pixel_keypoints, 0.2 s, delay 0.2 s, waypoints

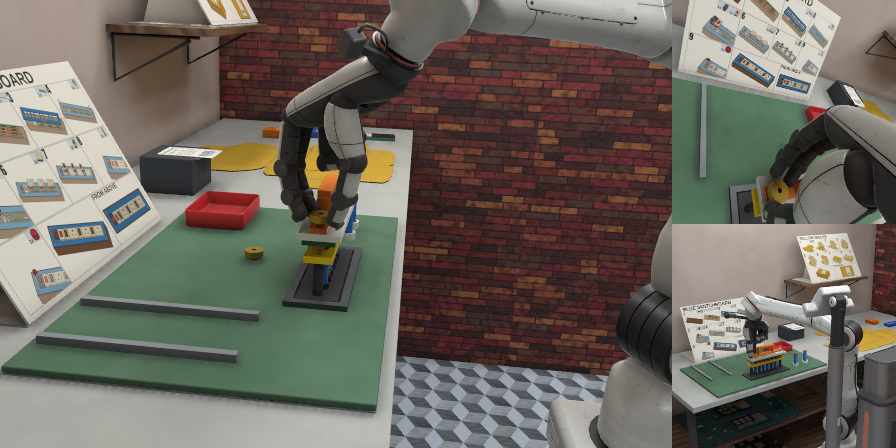R -18 -19 833, -5 95 29, -72 -24 65, 28, tips 21 42 176, 34 91 178, 9 92 178, -14 58 90, -30 56 83. Base. Camera 368, 4 -95 -30

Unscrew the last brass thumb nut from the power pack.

R487330501497482503471470499t500501501i500496500m500496500r500499504l500500501 B500500500
